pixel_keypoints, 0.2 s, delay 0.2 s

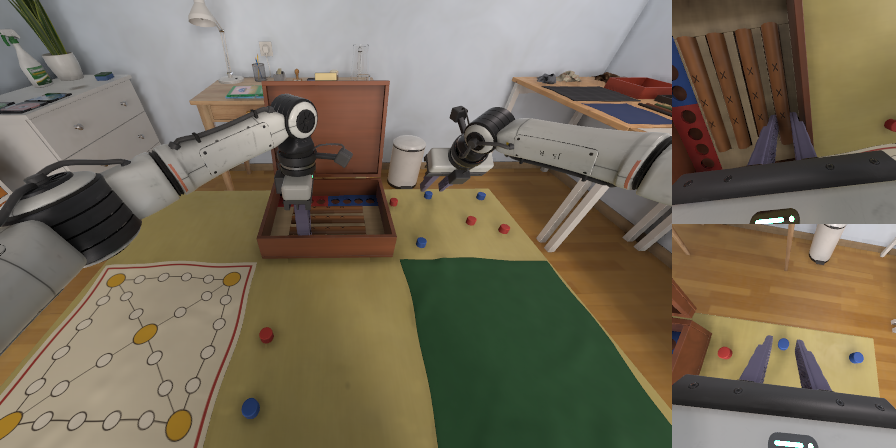R 265 -104 692, -1 22 97, 100 -1 1, 40. L -69 29 570, 0 79 62, 2 62 -79, 22. Base. Head 0 42. Camera 432, 0 -74 -67

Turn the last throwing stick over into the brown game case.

R615413500 L465451504468531496470508510 B500500500
